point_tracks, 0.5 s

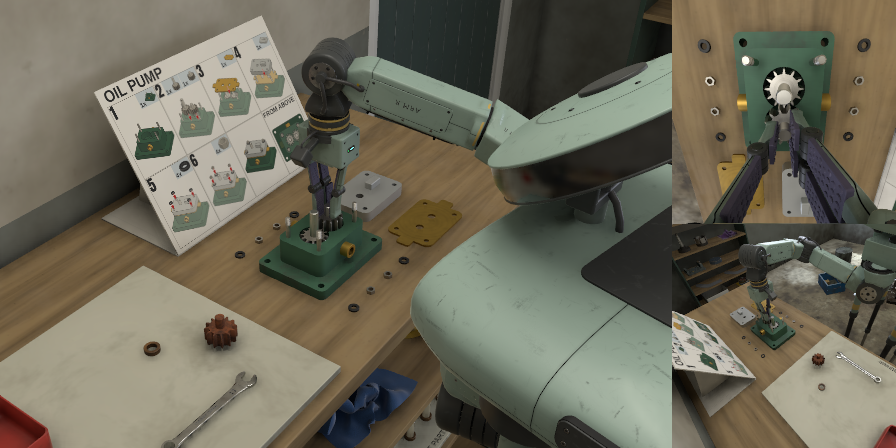R -12 -31 1352, -1 82 57, -81 -34 48, 12. Base. Camera 848, 1 -82 -57
0: (328.0, 140.1, 1.283)
1: (335.7, 207.2, 1.344)
2: (320.2, 200.9, 1.359)
base: (0.000, 0.000, 0.000)

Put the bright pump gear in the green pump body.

0: (328.3, 149.2, 1.291)
1: (333.0, 214.3, 1.355)
2: (323.2, 210.3, 1.365)
